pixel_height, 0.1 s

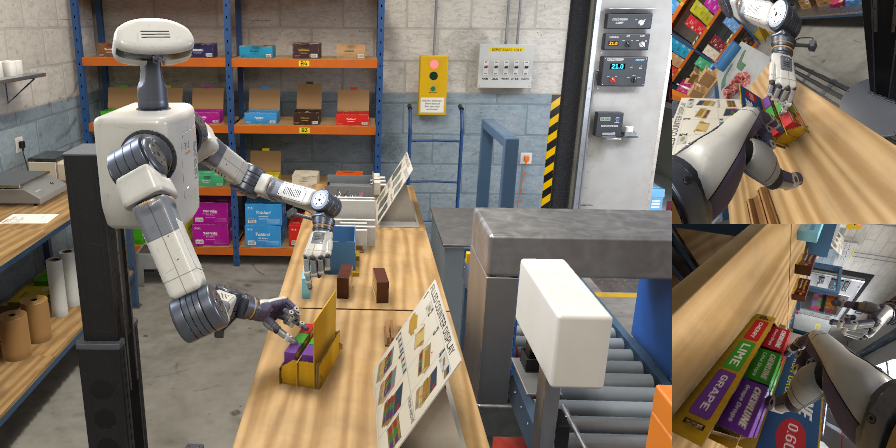R -93 791 1602, 82 52 -24, 27 1 96, 48, tips 15 3 125, 15 90 125, 6 43 73, -10 41 63, -22 40 56. L -58 712 1789, 5 100 0, 26 -1 97, 49, tips 15 -3 124, 15 -90 126, 6 -44 74, -10 -40 66, -21 -39 60. Base. Camera 890, 0 29 96, 100 -1 0

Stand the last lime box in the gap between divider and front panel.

R294324121500498500501t500499500i500500500m500500500r500500501l500500502 Lt500500500i500499500m500500500r500500500l500500500 B500500500
